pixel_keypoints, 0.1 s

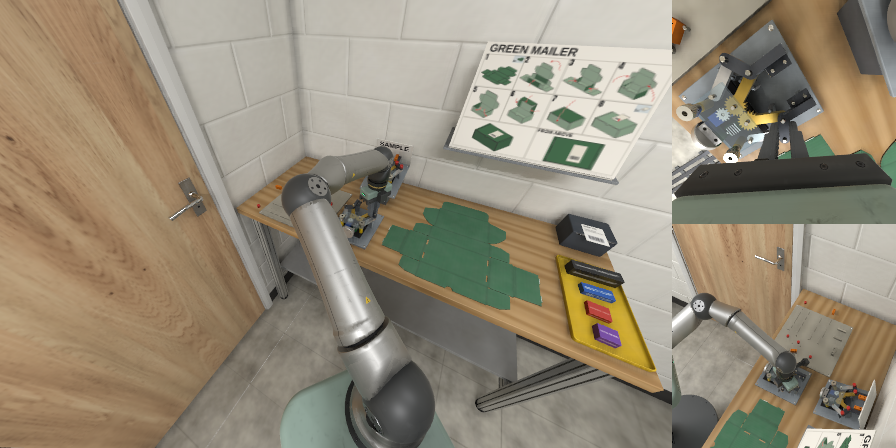R 142 -46 866, 0 72 69, 84 -38 40, 14. Base. Head -21 44. Camera 627, 0 -72 -69

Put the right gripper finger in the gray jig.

R539443503533483506538480500 E501500
